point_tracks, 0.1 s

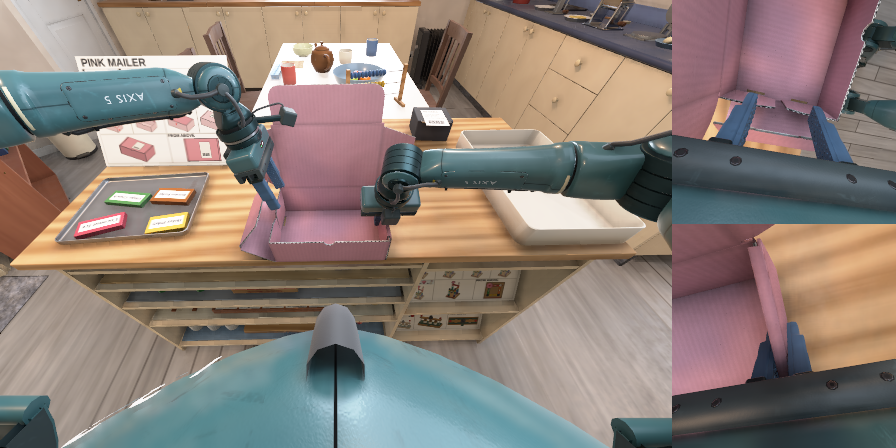R 107 -9 591, 1 38 93, 100 -2 0, 9. L -124 -64 514, 27 66 71, 1 73 -68, 57. Base. Head 0 48. Camera 1273, 0 -67 -74
0: (390.1, 194.4, 0.479)
1: (374.1, 219.1, 0.591)
2: (386.2, 218.9, 0.591)
10: (244.3, 139.8, 0.429)
11: (271.9, 204.6, 0.488)
12: (277.5, 180.4, 0.540)
base: (0.000, 0.000, 0.000)
head: (-0.001, 0.839)

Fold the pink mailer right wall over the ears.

0: (390.0, 194.5, 0.480)
1: (375.8, 219.2, 0.591)
2: (384.2, 219.1, 0.591)
10: (228.4, 129.5, 0.416)
11: (268.0, 195.3, 0.466)
12: (268.0, 173.6, 0.526)
